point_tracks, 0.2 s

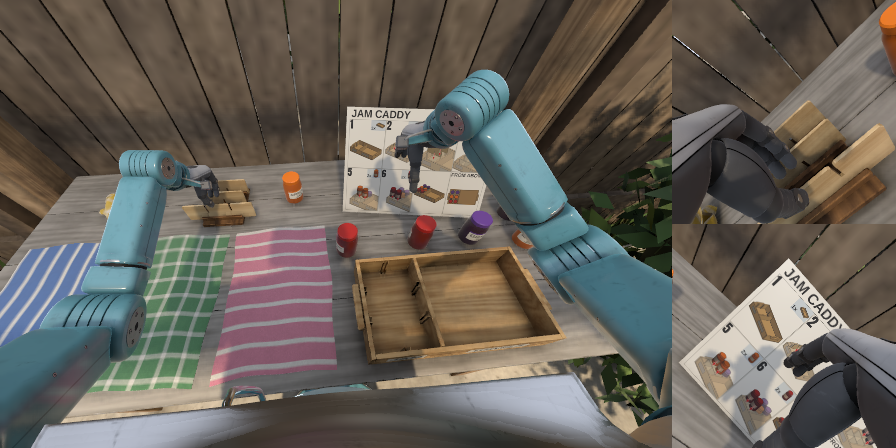R 160 -125 549, 0 60 80, -8 -80 60, 96, tips 15 -12 123, 21 106 124, 4 106 125. L -347 -73 680, 0 60 80, 8 80 -60, 23, tips 15 -28 124, 21 -66 125, 4 -66 126. Base. Camera 1396, 0 -60 -80
0: (420.3, 117.8, 0.453)
1: (412.4, 186.0, 0.514)
2: (399.2, 152.2, 0.584)
3: (0.015, -0.012, 0.123)
4: (0.021, 0.106, 0.124)
5: (0.004, 0.106, 0.125)
10: (191.1, 162.8, 0.585)
11: (209.6, 202.7, 0.668)
12: (213.0, 191.6, 0.693)
13: (0.015, -0.028, 0.124)
14: (0.021, -0.066, 0.125)
15: (0.004, -0.066, 0.126)
base: (0.000, 0.000, 0.000)

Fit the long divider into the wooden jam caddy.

10: (194.5, 168.6, 0.599)
11: (212.5, 206.1, 0.684)
12: (215.2, 196.7, 0.706)
13: (0.016, -0.037, 0.122)
14: (0.021, -0.061, 0.123)
15: (0.004, -0.063, 0.124)
